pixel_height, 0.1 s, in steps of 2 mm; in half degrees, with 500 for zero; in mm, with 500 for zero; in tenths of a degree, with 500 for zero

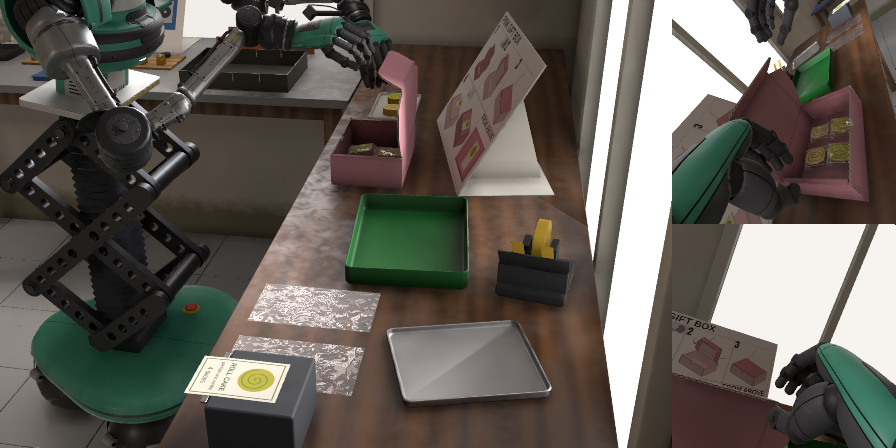R 38 464 1583, 70 71 10, 70 -64 -32, 23, tips 15 28 124, 21 66 125, 4 66 125, -13 67 122, -27 69 110. L 64 575 1788, 14 96 -24, -32 27 91, 23, tips 15 -28 124, 21 -66 125, 4 -66 125, -12 -67 121, -28 -69 109. Base. Camera 1481, -1 46 89, 100 2 0

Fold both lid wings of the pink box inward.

R364064507515496513501t500501500i500500500m500499500l500499500 L373071462492484508499t500500500i500500500m500500500r500500500l500500500 B500500500
